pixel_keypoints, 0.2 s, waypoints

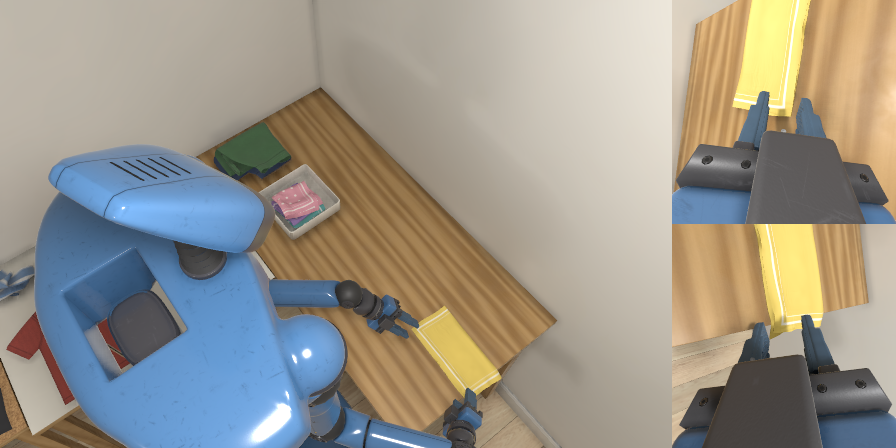R 338 464 1494, 26 -32 91, 57 -72 -41, 40. L 207 295 1605, 78 48 40, -61 71 35, 34. Base. Camera 2378, -5 -52 -85

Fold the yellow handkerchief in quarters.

R622810491617775492632755492 L535627495 B500500500
